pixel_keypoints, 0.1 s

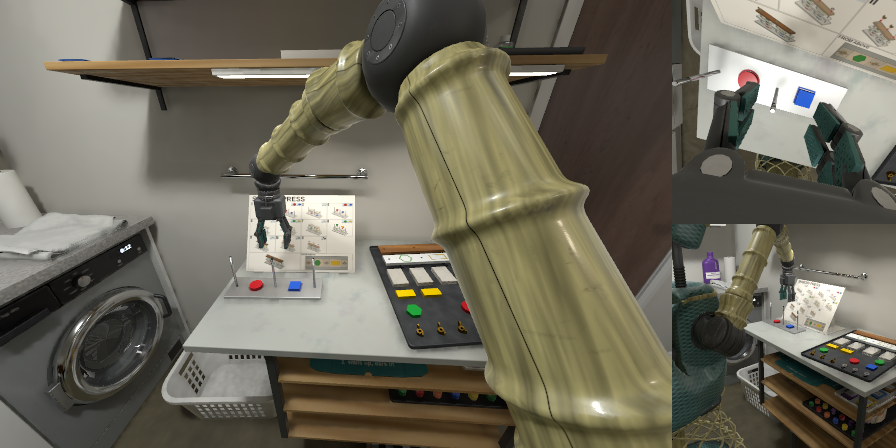R -196 54 719, -1 91 42, 100 1 -1, 66. Base. Camera 539, 0 -91 -42

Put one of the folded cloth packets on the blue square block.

R456470519446521517472522518 B500500500
